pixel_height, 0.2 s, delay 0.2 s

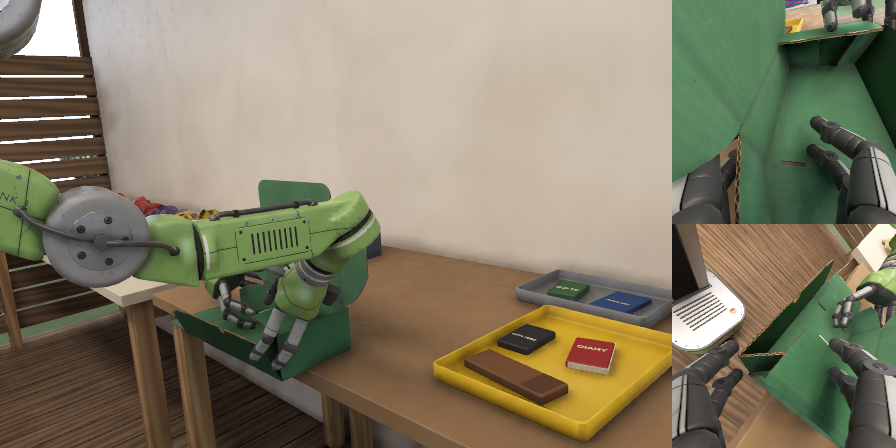R -123 327 804, -50 74 44, 11 -45 89, 100, tips 18 -58 147, 18 58 147, -18 61 145, -18 -58 146. L -173 369 1023, 74 50 -45, -60 20 -77, 57, tips 18 36 147, 18 -37 146, -18 -36 147, -18 36 146. Base. Camera 406, -1 20 98, 100 7 0

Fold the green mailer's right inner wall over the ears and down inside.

R284325075499510500500t500499500i500500500m500493502r500500500 L263313025503500499497t500500500i500504500m500500500r500495501 B500500500
